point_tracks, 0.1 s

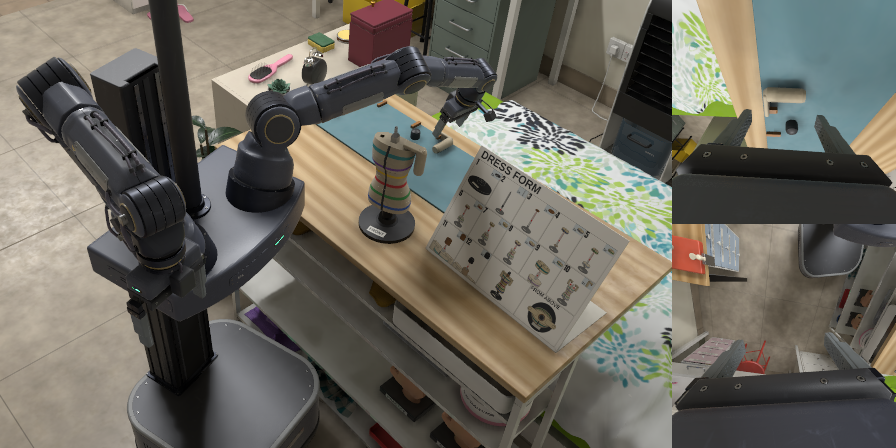R -255 140 1145, -3 73 68, 55 -56 62, 110. L 327 -281 2126, -26 51 82, -77 40 -50, 88. Base. Camera 1320, 3 -73 -68
0: (162.2, 258.6, 1.063)
1: (142.7, 339.4, 1.104)
2: (200.1, 286.9, 1.185)
10: (464.0, 99.4, 2.028)
11: (434.4, 132.6, 2.099)
12: (460.1, 120.2, 2.153)
base: (0.000, 0.000, 0.000)

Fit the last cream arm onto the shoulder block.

0: (162.0, 258.8, 1.063)
1: (142.6, 339.6, 1.104)
2: (200.0, 286.9, 1.185)
10: (463.2, 100.5, 2.031)
11: (434.4, 134.1, 2.103)
12: (459.2, 120.4, 2.157)
